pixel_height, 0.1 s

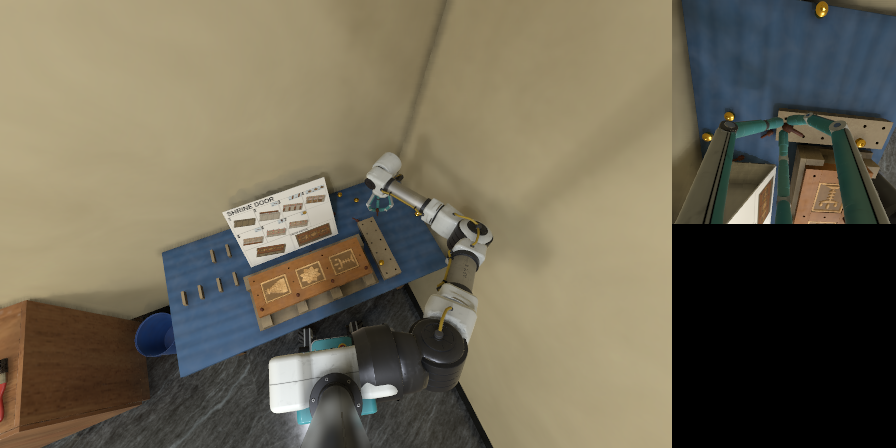R 180 1111 607, 1 100 -3, -2 -3 -100, 10, tips 0 -8 199, 11 6 200, -13 7 200. Base. Camera 1234, 0 90 43, 100 0 0

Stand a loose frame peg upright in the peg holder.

R376208122502458501490t500501500i497500499m503499499
